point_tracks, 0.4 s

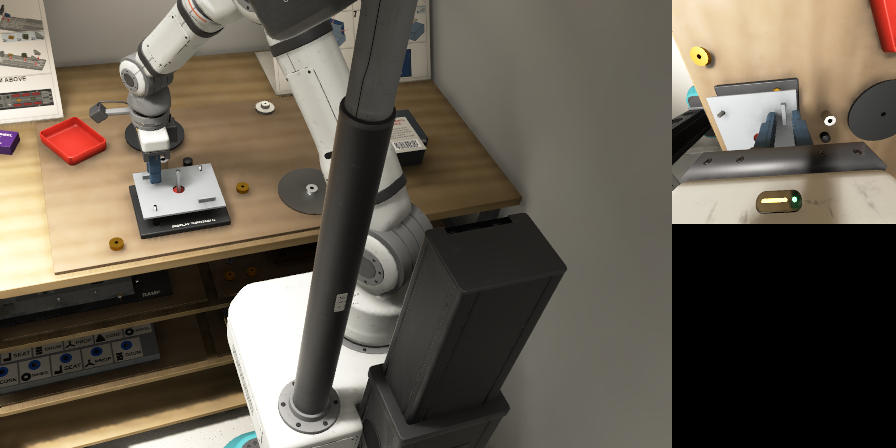R -348 -100 1328, -13 70 70, -35 -69 63, 22. Base. Camera 981, 13 -70 -70
0: (149.2, 120.0, 1.244)
1: (154.9, 177.9, 1.315)
2: (150.9, 163.6, 1.341)
base: (0.000, 0.000, 0.000)

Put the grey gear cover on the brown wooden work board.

0: (149.3, 120.1, 1.245)
1: (153.9, 174.1, 1.322)
2: (151.9, 167.2, 1.335)
